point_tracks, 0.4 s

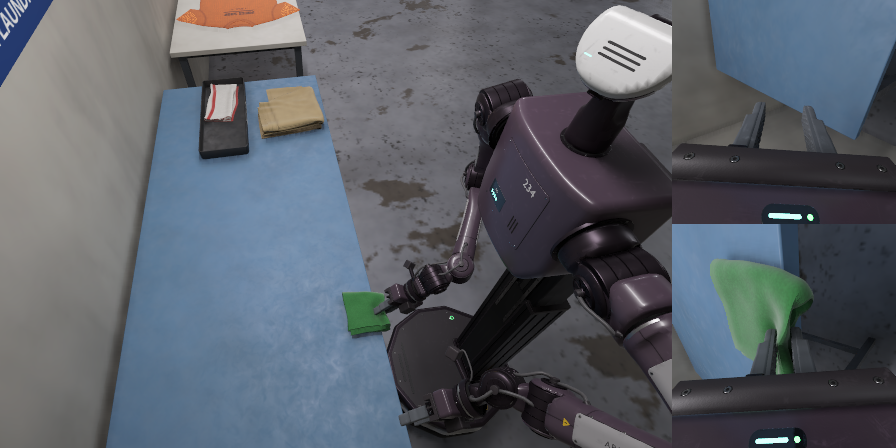R 135 266 1165, -66 54 52, 73 30 61, 15. L 159 406 794, -70 53 49, 69 32 64, 40. Base. Camera 1105, 0 -60 -80
0: (409.3, 292.6, 1.102)
1: (375.5, 309.2, 1.154)
2: (383.1, 311.0, 1.176)
10: (460.6, 400.9, 0.736)
11: (419.2, 418.2, 0.813)
12: (402.8, 418.3, 0.775)
base: (0.000, 0.000, 0.000)

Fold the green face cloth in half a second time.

0: (408.0, 292.3, 1.100)
1: (374.8, 309.0, 1.154)
2: (381.3, 310.6, 1.172)
10: (460.4, 400.9, 0.736)
11: (419.0, 418.1, 0.813)
12: (402.7, 418.2, 0.775)
